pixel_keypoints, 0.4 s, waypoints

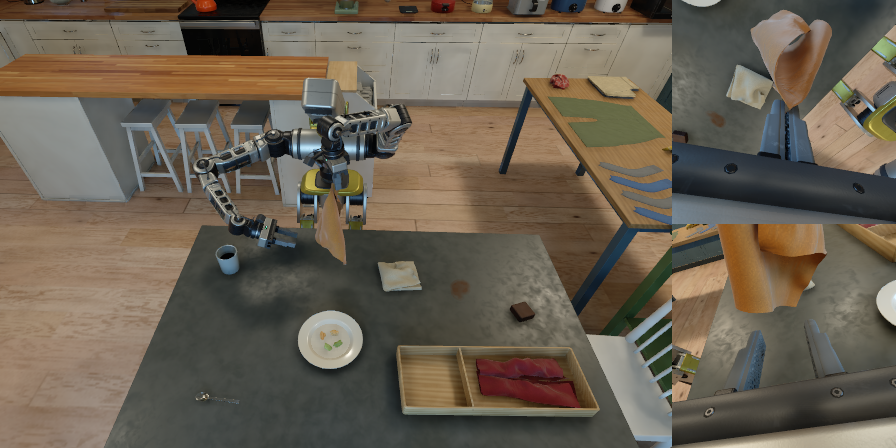R -158 57 1459, 95 26 16, -7 68 -73, 40. L 5 -126 1274, 10 71 70, -32 -64 70, 2. Base. Camera 1210, -1 -73 -68

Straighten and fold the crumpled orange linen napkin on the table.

R425509500 L497395496499439496502442502 B500500500
